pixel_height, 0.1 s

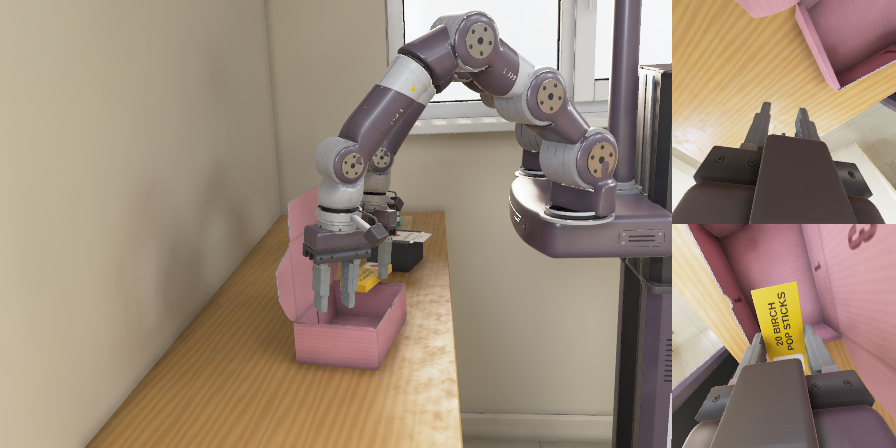R 39 439 1300, -10 98 -17, -89 -1 46, 54. L -24 393 1029, -10 99 3, 88 8 47, 37. Base. Camera 554, -1 25 97, 100 6 0

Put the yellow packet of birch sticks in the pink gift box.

R357282112498486500498 L333299161 B500500500
